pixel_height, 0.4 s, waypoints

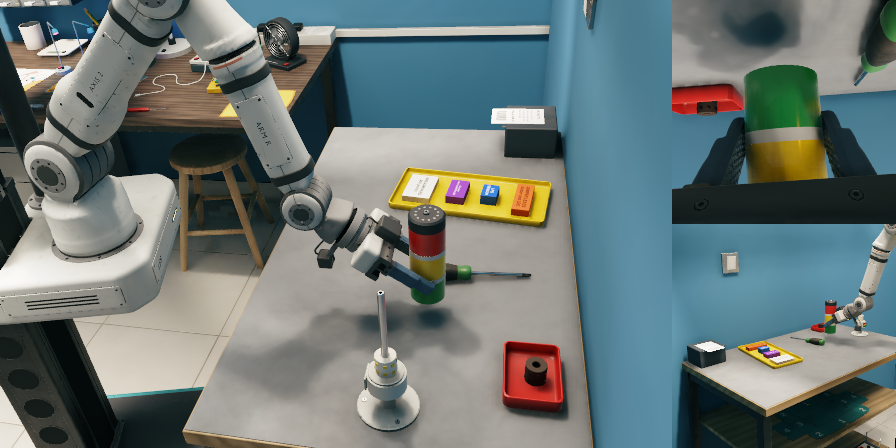R 84 662 803, 80 57 -17, 20 0 98, 55. Camera 748, -5 57 82, 100 9 0

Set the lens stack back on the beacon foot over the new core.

R421201233500504500494
